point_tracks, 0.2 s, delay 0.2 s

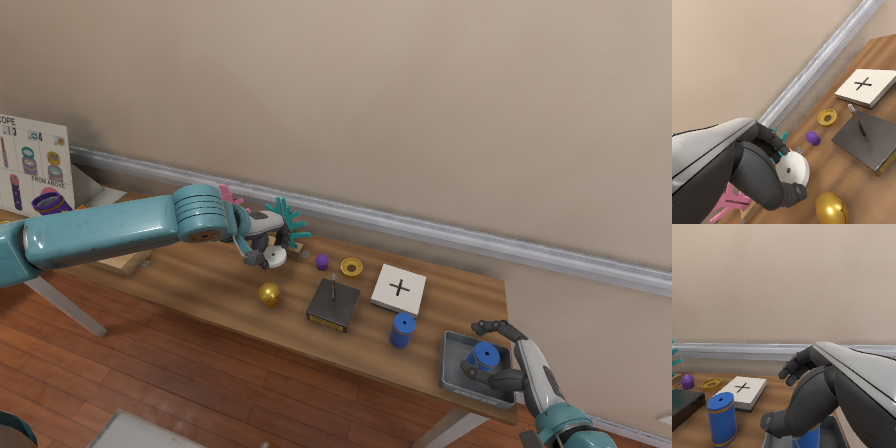R 243 216 513, -53 6 84, 49 -79 37, 52, tips 15 13 124, 21 81 125, 4 80 125. L -133 63 621, 0 71 71, -47 63 -62, 43, tips 17 -18 124, 22 -77 125, 4 -76 125. Base. Camera 1422, 0 -70 -71
0: (552.9, 371.4, 0.412)
1: (466.7, 366.4, 0.500)
2: (479.8, 327.6, 0.526)
3: (0.015, 0.013, 0.124)
4: (0.021, 0.081, 0.125)
5: (0.004, 0.080, 0.125)
10: (262.2, 211.3, 0.535)
11: (262.8, 263.4, 0.601)
12: (280.8, 242.8, 0.640)
13: (0.017, -0.018, 0.124)
14: (0.022, -0.077, 0.125)
15: (0.004, -0.076, 0.125)
base: (0.000, 0.000, 0.000)

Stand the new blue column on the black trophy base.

0: (501.0, 315.8, 0.437)
1: (449.3, 351.0, 0.515)
2: (438.6, 307.9, 0.549)
3: (0.015, 0.012, 0.124)
5: (0.004, 0.081, 0.125)
10: (262.2, 211.2, 0.536)
11: (264.9, 260.9, 0.606)
12: (278.8, 245.0, 0.636)
13: (0.019, -0.056, 0.111)
14: (0.020, -0.049, 0.117)
15: (0.004, -0.063, 0.121)
